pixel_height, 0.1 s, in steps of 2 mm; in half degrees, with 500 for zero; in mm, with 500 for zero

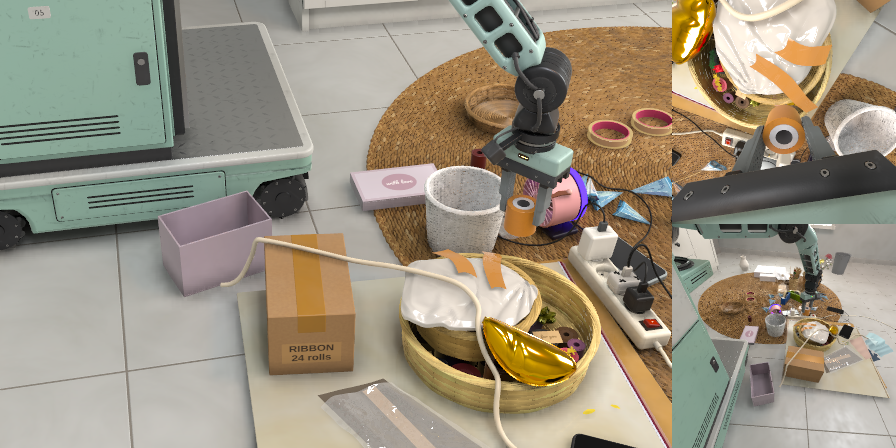R 304 848 1210, 0 100 -1, -76 0 65, 49. Camera 1072, 1 59 81, 100 -2 0

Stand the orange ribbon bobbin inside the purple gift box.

R489203112501488500487
